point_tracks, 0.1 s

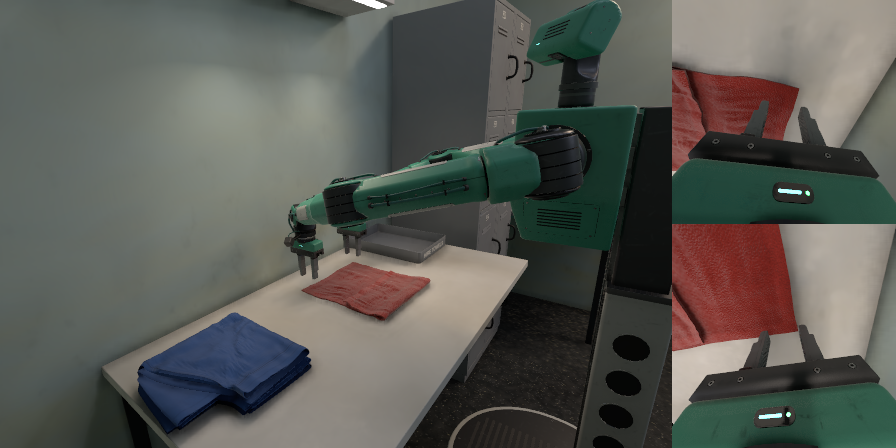R 66 108 1397, 7 96 26, -77 -12 63, 43. L -92 168 1210, 6 96 27, -77 -13 62, 45. Base. Camera 572, -4 -96 -29
0: (350.0, 221.2, 1.365)
1: (358.3, 252.0, 1.377)
2: (345.3, 249.3, 1.416)
10: (305.0, 238.9, 1.177)
11: (301.2, 270.4, 1.230)
12: (315.0, 274.4, 1.189)
base: (0.000, 0.000, 0.000)

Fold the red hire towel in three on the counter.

0: (349.9, 222.6, 1.367)
1: (358.2, 253.4, 1.379)
2: (345.3, 250.7, 1.418)
10: (304.9, 240.4, 1.179)
11: (301.2, 271.7, 1.232)
12: (315.0, 275.8, 1.191)
